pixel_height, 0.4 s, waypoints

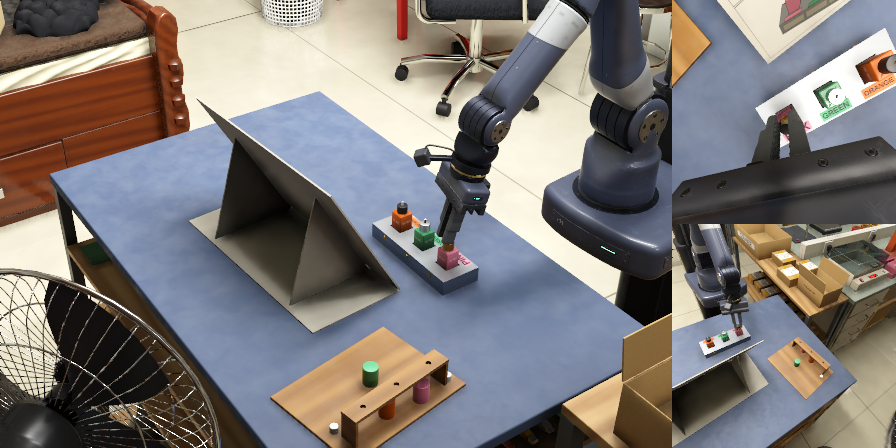R 186 1050 1473, -24 97 -8, -31 1 95, 13. Base. Camera 1150, 0 57 82, 100 1 0

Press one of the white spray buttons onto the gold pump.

R445235094500500500487 B500500500
